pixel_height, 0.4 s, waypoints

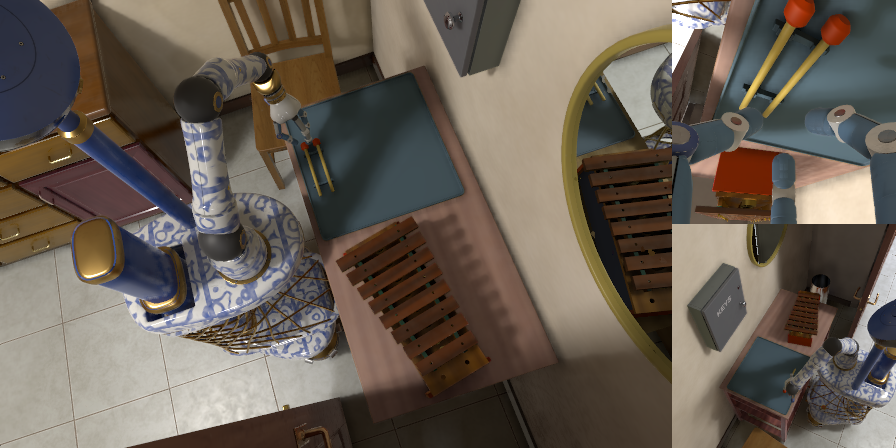R -242 1270 692, 32 87 -37, 93 -21 30, 35, tips 0 -25 147, 22 13 146, -22 13 147. Base. Camera 1400, -11 94 31, 99 11 0

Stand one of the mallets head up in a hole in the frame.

R301140061501499501501t500500500i501500500m500500500 B500500500
